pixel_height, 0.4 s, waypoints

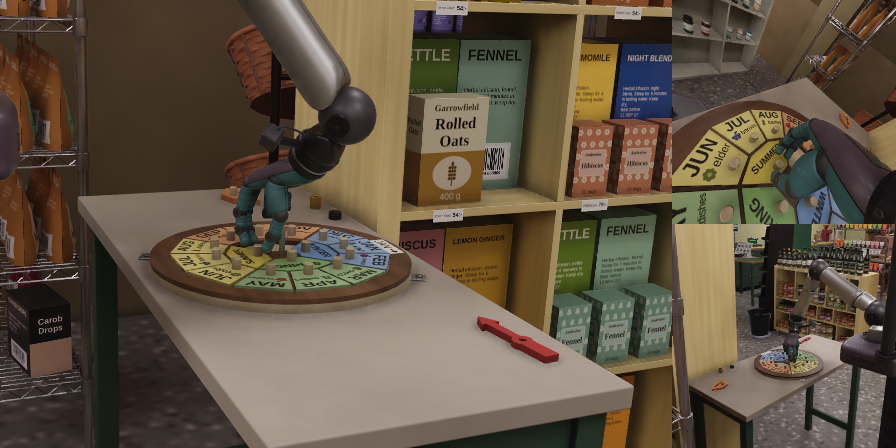R -93 391 1341, -14 99 -2, -69 -8 72, 24, tips 15 26 124, 24 64 125, 6 66 125, -10 42 58, -21 41 52. Base. Camera 437, 1 26 97, 100 -5 0

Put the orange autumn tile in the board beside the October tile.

R253198089500546497508t500497500i500507500m500504500r500500506l500498504 B500500500
